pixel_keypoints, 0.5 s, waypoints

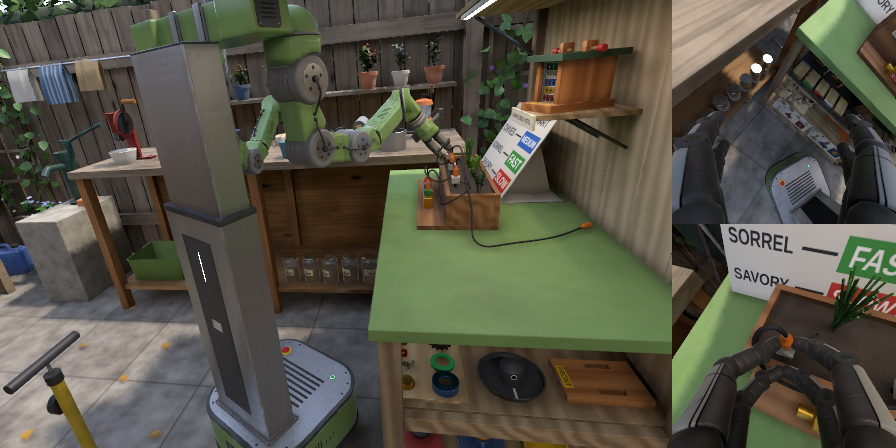R 397 -266 1366, 69 61 40, 18 39 -90, 8, tips 19 -9 146, 18 15 146, -18 3 146, -18 -7 146. L -91 -309 1600, 67 69 28, 39 0 -92, 126, tips 18 74 147, 18 -74 147, -18 -74 147, -18 74 147. Base. Camera 451, -9 -92 -38

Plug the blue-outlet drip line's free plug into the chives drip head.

R587358501603391506609394495t500487501i500506501m500517501r500487501 L459360500 B500500500
